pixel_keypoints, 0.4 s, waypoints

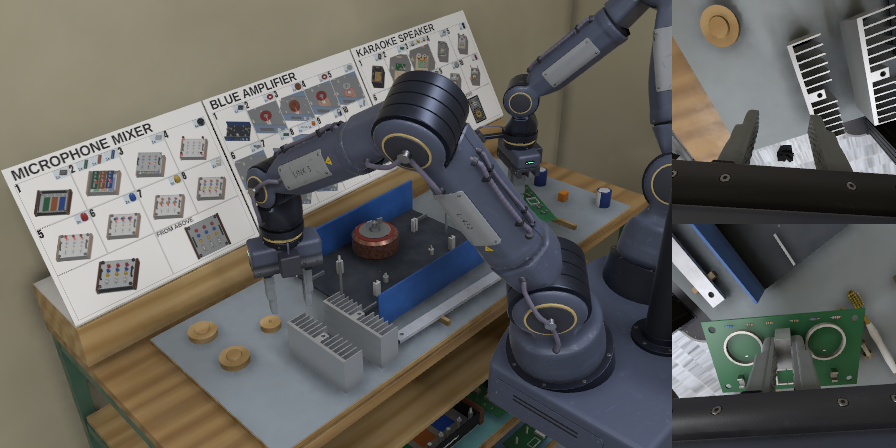R 373 -56 1521, 6 85 52, -18 -50 85, 13. L -74 126 1194, 7 86 51, 96 -20 21, 46. Base. Camera 1730, -6 -85 -51

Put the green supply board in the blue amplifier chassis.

R650388473653470479644466469 L447521500 B500500500
